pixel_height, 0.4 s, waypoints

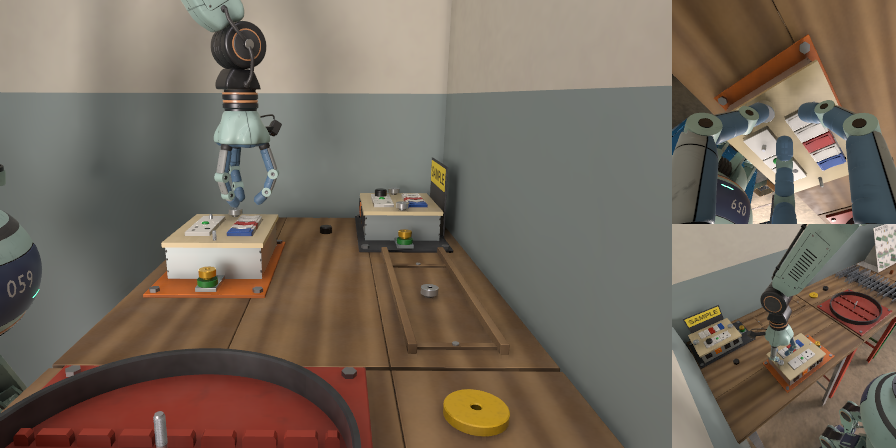R -161 170 882, 0 100 1, 47 1 -88, 33, tips 0 -25 147, 21 12 146, -21 13 147. Base. Camera 271, 0 24 97, 100 0 0

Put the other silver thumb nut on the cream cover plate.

R285197111499452500501t500500500i500501500m499500500 B500500500
